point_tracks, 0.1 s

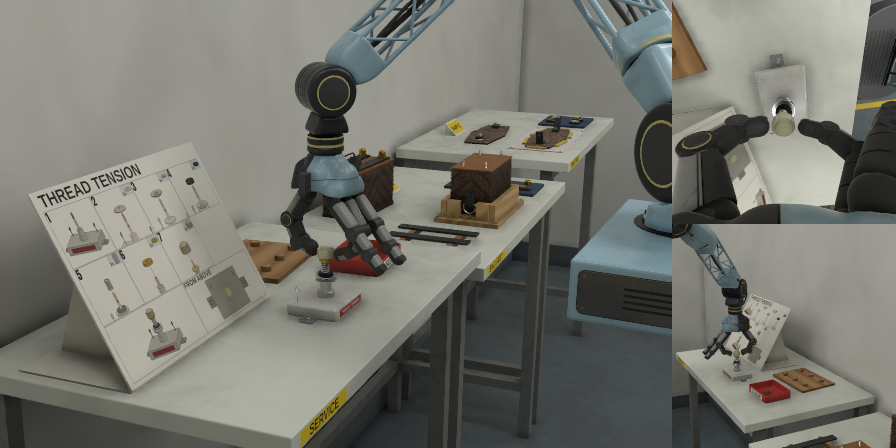R -17 52 1634, 0 96 28, 82 16 -55, 35, tips 0 -30 158, 30 123 159, 0 28 160, -30 125 157. Camera 578, 0 -96 -27
0: (324.7, 184.4, 1.601)
1: (311.8, 251.4, 1.649)
2: (338.6, 257.2, 1.619)
3: (0.000, -0.030, 0.158)
4: (0.030, 0.123, 0.159)
5: (0.000, 0.028, 0.160)
6: (-0.030, 0.125, 0.157)

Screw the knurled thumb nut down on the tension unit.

0: (325.3, 184.4, 1.601)
1: (314.6, 251.9, 1.647)
2: (336.8, 256.8, 1.621)
3: (0.000, -0.026, 0.158)
4: (0.030, 0.125, 0.157)
5: (0.000, 0.023, 0.160)
6: (-0.030, 0.124, 0.157)
